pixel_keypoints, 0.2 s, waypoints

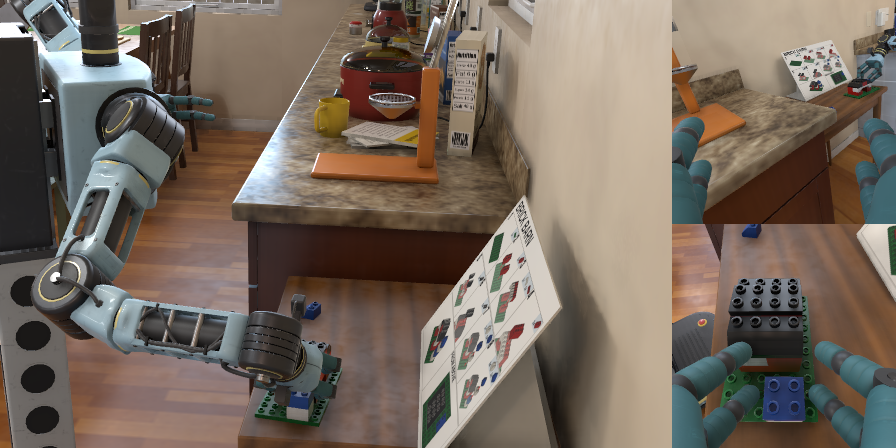R -48 221 1197, 13 35 93, 98 10 -18, 45, tips 18 -31 131, 19 30 131, -19 27 131, -19 -27 130. L -335 -233 1878, 75 31 -58, -66 43 -62, 112, tips 19 66 131, 19 -66 131, -19 -66 131, -19 66 131. Base. Camera 682, 3 -94 -35

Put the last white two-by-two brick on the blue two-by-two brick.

R450703500445723500486732500t500500500i500500500m500503500r500497500 L318326500328360500373329500
